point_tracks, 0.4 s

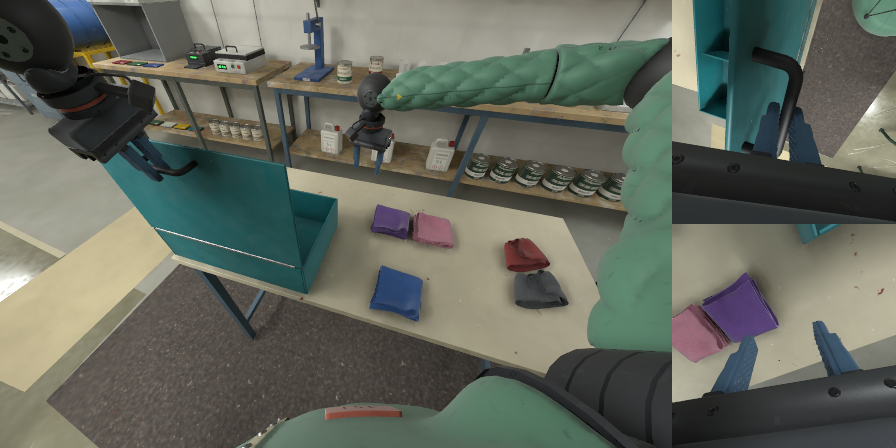R 96 -179 732, 0 69 72, -87 -36 34, 60. L -316 -95 416, 7 51 86, -30 83 -47, 12. Base. Head -12 46. Camera 628, 0 -69 -72
0: (370.0, 127.6, 0.646)
1: (377.8, 169.1, 0.719)
2: (354.3, 162.1, 0.746)
10: (91.7, 105.4, 0.313)
11: (150.6, 175.7, 0.409)
12: (162.4, 162.8, 0.424)
base: (0.000, 0.000, 0.000)
head: (-0.209, 0.803)

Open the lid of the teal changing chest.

0: (370.0, 127.6, 0.646)
1: (377.8, 169.1, 0.718)
2: (354.3, 162.1, 0.746)
10: (88.5, 107.3, 0.311)
11: (148.6, 177.6, 0.406)
12: (159.2, 166.3, 0.419)
head: (-0.208, 0.803)
